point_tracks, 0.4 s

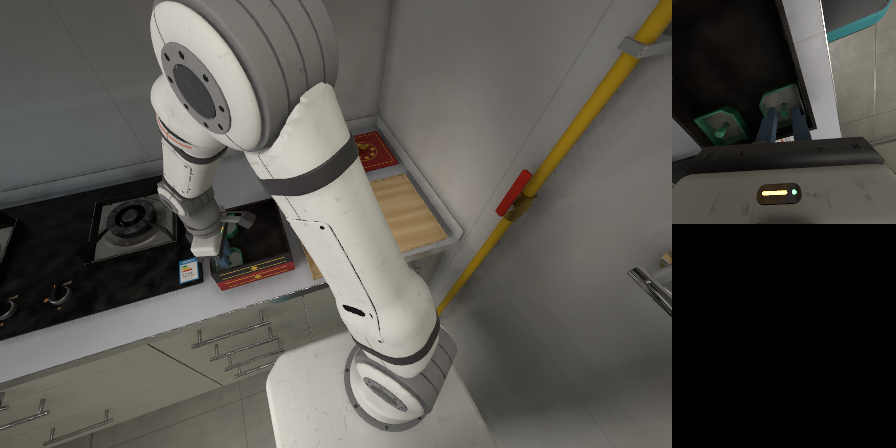R -257 76 696, 0 60 80, 7 80 -60, 20. Base. Camera 687, 0 -60 -80
0: (206.5, 225.1, 0.600)
1: (225.6, 248.2, 0.708)
2: (223.0, 263.2, 0.684)
base: (0.000, 0.000, 0.000)

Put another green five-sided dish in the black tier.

0: (221.9, 200.9, 0.606)
1: (238.5, 227.5, 0.714)
2: (236.4, 241.6, 0.690)
